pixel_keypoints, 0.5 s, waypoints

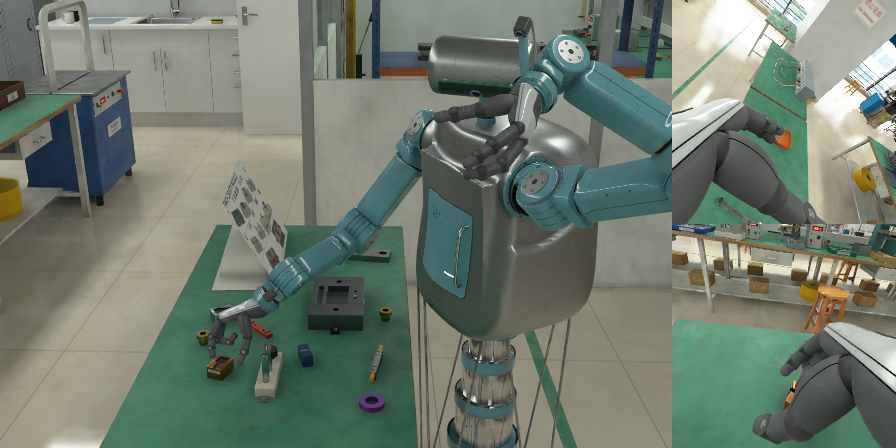R -243 291 1697, -19 97 -14, -93 -13 35, 35, tips 15 13 125, 15 81 125, 6 44 74. L 163 -113 1029, -95 32 -1, -23 -64 73, 96, tips 15 12 123, 21 -106 124, 4 -106 125. Base. Camera 983, -1 -93 -38

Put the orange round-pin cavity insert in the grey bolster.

R402598539398677541381670542t500500500i500500500m500500501 L702331501 B500500500
